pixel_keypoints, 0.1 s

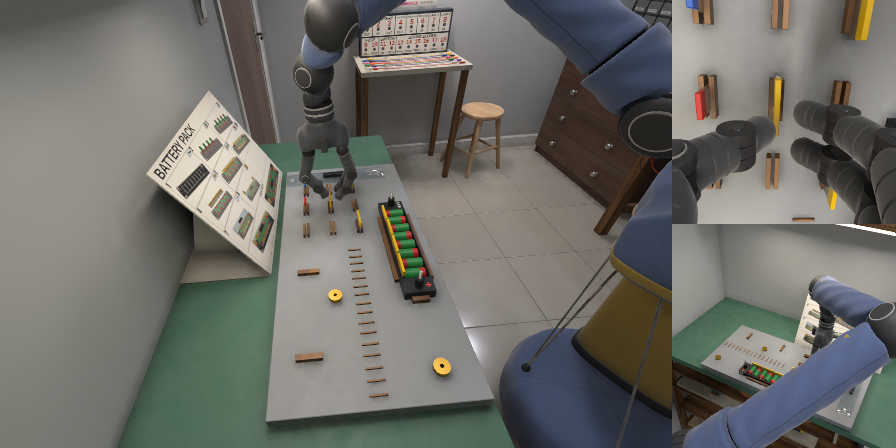R -11 -83 762, 12 76 64, 99 -14 -2, 11, tips 0 -18 176, 15 16 178, -15 16 178. Base. Camera 1332, -5 -77 -64

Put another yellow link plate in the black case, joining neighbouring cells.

R485377510484447510500444510t500500500i500500500m500500500 B500500500
